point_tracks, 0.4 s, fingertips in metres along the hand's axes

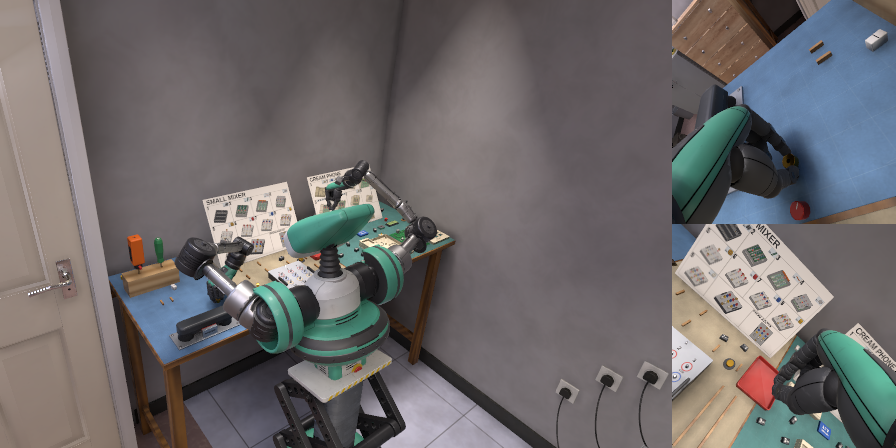R -16 -67 1837, -10 88 46, -76 -37 54, 0, tips 15 41 124, 17 53 126, 7 44 68, -10 41 61, -21 41 55. L -442 278 1688, -8 89 45, 69 -28 67, 5, tips 15 -33 125, 15 -61 126, 7 -44 69, -10 -40 61, -21 -39 55. Base. Camera 1065, 8 -89 -45
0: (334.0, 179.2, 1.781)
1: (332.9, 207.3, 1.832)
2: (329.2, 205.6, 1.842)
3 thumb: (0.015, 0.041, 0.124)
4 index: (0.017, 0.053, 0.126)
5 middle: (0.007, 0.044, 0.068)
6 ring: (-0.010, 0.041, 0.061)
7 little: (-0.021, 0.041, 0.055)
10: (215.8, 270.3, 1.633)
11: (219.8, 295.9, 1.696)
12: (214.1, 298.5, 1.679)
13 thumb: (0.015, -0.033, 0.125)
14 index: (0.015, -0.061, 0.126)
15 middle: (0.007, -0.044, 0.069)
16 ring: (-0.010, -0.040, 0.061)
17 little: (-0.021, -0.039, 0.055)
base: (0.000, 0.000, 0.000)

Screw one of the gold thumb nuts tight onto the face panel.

0: (334.0, 179.2, 1.781)
1: (332.9, 207.3, 1.831)
2: (329.2, 205.6, 1.842)
3 thumb: (0.015, 0.045, 0.123)
4 index: (0.018, 0.050, 0.125)
7 little: (-0.021, 0.040, 0.055)
10: (223.6, 258.8, 1.619)
11: (227.0, 285.4, 1.680)
12: (222.1, 287.1, 1.668)
13 thumb: (0.016, -0.041, 0.123)
14 index: (0.016, -0.053, 0.123)
15 middle: (0.007, -0.044, 0.066)
16 ring: (-0.010, -0.041, 0.058)
17 little: (-0.021, -0.040, 0.053)
